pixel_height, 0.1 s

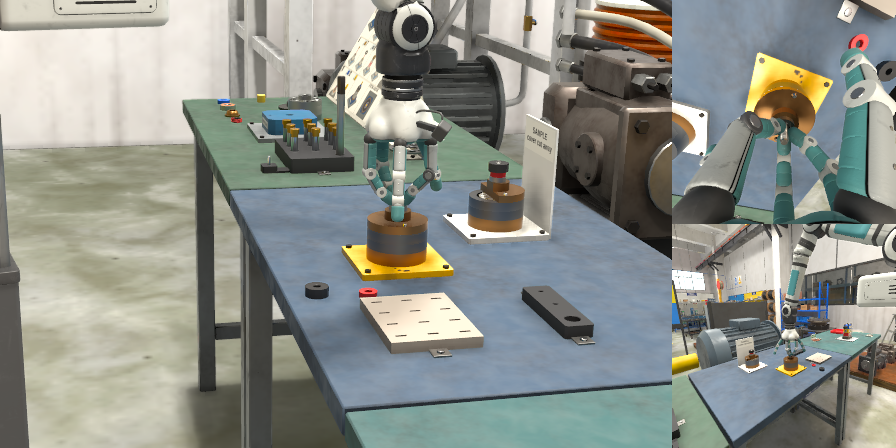R 101 437 1601, 0 100 0, -93 0 37, 6, tips 0 -10 144, 94 -30 143, 7 8 144, -7 9 144, -92 -30 144. Base. Camera 542, 1 29 96, 100 -2 0

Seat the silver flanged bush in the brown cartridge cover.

R397195107500500500498t500501499i503499498m499499500r500499500l501500500 B500500500
